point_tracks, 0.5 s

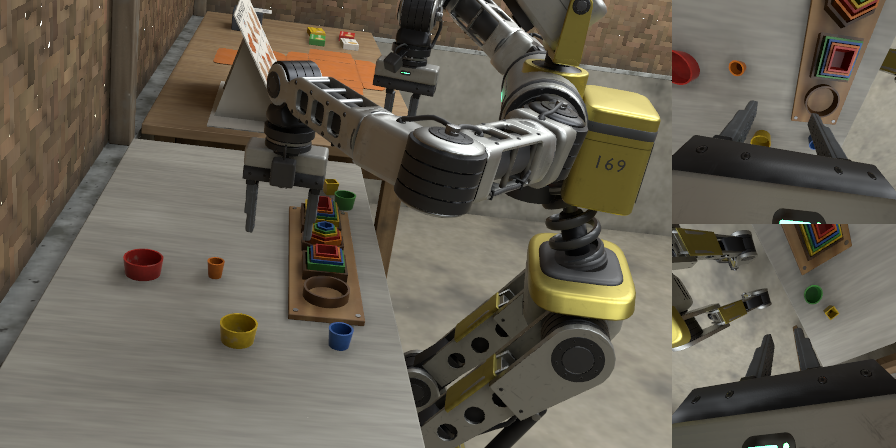R 113 -180 1463, -14 90 40, -97 -21 14, 30. L -81 3 1132, -13 91 40, 99 14 -1, 72. Base. Camera 581, 14 -91 -40
0: (407.8, 62.0, 1.415)
1: (409.4, 128.6, 1.460)
2: (383.1, 123.3, 1.467)
10: (287.0, 146.1, 1.083)
11: (309.9, 230.0, 1.131)
12: (246.5, 220.8, 1.132)
base: (0.000, 0.000, 0.000)

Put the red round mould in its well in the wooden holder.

0: (407.7, 62.0, 1.415)
1: (409.4, 128.6, 1.460)
2: (383.0, 123.3, 1.467)
10: (206.4, 150.0, 1.096)
11: (232.5, 230.4, 1.152)
12: (168.4, 226.0, 1.137)
